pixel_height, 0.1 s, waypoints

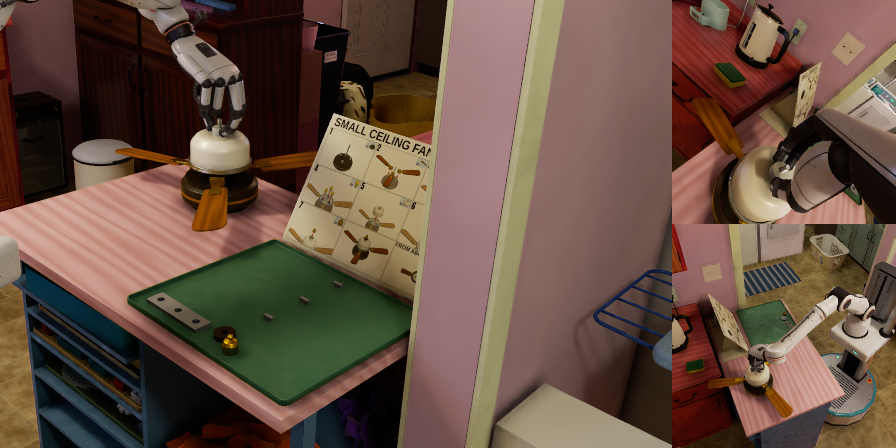R -221 582 1732, 2 100 1, 85 -1 -53, 23, tips 21 45 176, 34 89 178, 8 89 178, -15 61 80, -31 60 72. Base. Camera 765, 2 42 91, 100 -6 0

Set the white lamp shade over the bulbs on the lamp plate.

R218124181500500500503t500498500i500502500m500502500r500500500l501499501 B500501500
